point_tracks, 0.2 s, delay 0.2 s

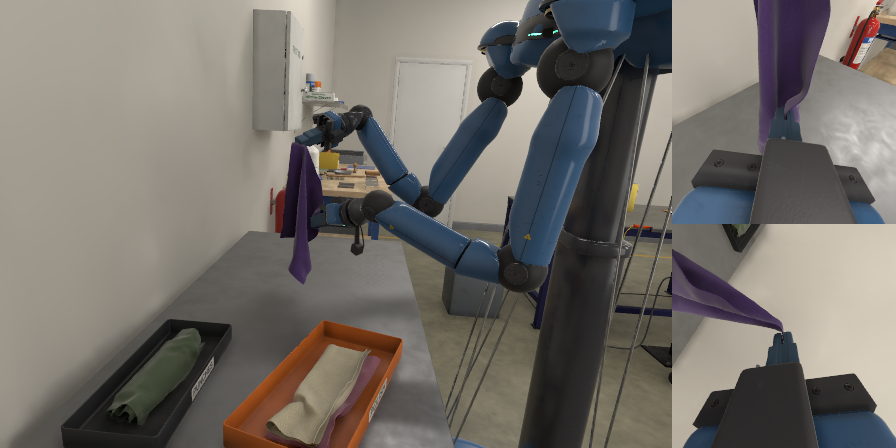R -94 -221 1137, -74 42 -52, 9 -71 -70, 2. L -51 -5 1123, -66 16 74, 75 7 65, 2. Base. Camera 469, 5 -97 -24
0: (333.3, 127.3, 1.200)
1: (300.0, 144.2, 1.144)
2: (300.3, 137.3, 1.129)
10: (346.3, 213.4, 1.034)
11: (318.9, 221.5, 1.130)
12: (312.5, 220.9, 1.115)
base: (0.000, 0.000, 0.000)

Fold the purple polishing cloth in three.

0: (334.9, 126.4, 1.187)
1: (299.7, 145.9, 1.147)
2: (298.8, 139.5, 1.133)
10: (342.0, 207.0, 0.998)
11: (315.8, 220.6, 1.093)
12: (309.5, 218.2, 1.082)
